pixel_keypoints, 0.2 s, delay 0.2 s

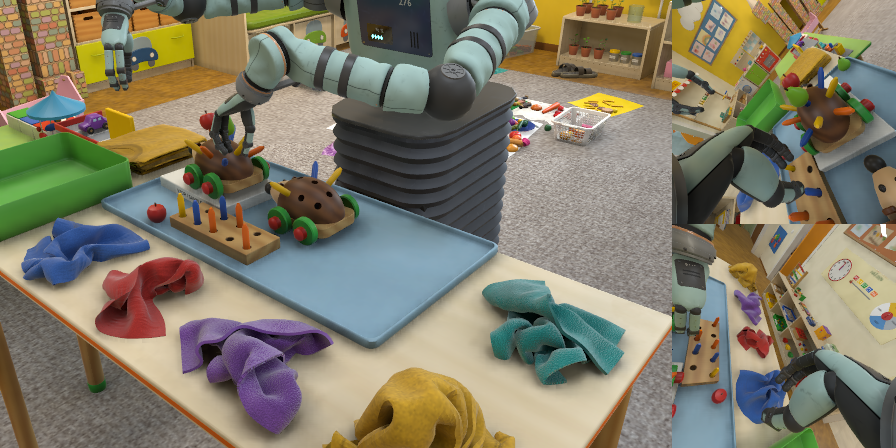R -381 -259 1210, 2 88 48, -2 48 -88, 32, tips 13 17 105, 20 61 105, 5 62 106. L -182 -136 1218, 0 93 37, 90 17 -41, 25, tips 12 -20 104, 20 -58 105, 5 -59 105. Base. Camera 609, -1 -88 -47

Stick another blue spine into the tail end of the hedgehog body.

R277182500293279498285290502t500500500i500499500m500500500 L379326480397423495373421487t500500500i500500500m500501500 B500500500
